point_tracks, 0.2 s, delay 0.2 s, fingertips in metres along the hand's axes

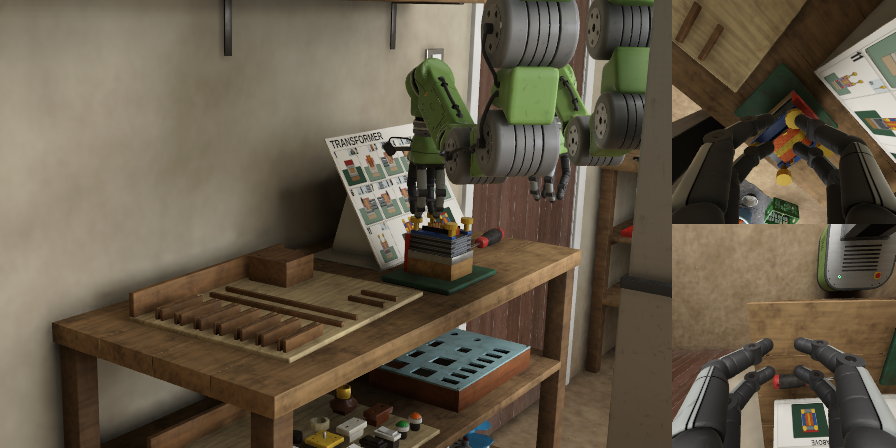R 480 -67 2136, -2 97 22, -59 17 -79, 22, tips 18 -19 147, 18 19 147, -18 19 147, -18 -19 146. L 178 -30 1890, -2 98 22, -15 -22 96, 21, tips 18 19 146, 18 -19 147, -18 -19 147, -18 19 147. Base. Camera 536, 2 -97 -22
0: (551.5, 140.3, 2.109)
1: (551.6, 191.8, 2.152)
2: (543.8, 194.5, 2.119)
3 thumb: (0.018, -0.019, 0.147)
4 index: (0.018, 0.019, 0.147)
5 middle: (-0.018, 0.019, 0.147)
6 ring: (-0.018, -0.019, 0.146)
10: (426.4, 148.5, 1.864)
11: (421.7, 206.0, 1.910)
12: (426.6, 210.2, 1.870)
13 thumb: (0.018, 0.019, 0.146)
14 index: (0.018, -0.019, 0.147)
15 middle: (-0.018, -0.019, 0.147)
16 ring: (-0.018, 0.019, 0.147)
base: (0.000, 0.000, 0.000)

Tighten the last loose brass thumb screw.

0: (551.3, 140.4, 2.109)
1: (551.4, 191.9, 2.153)
2: (543.6, 194.6, 2.119)
3 thumb: (0.018, -0.020, 0.146)
4 index: (0.018, 0.020, 0.147)
6 ring: (-0.018, -0.019, 0.147)
10: (425.3, 148.5, 1.864)
11: (413.5, 206.9, 1.900)
12: (433.0, 209.2, 1.880)
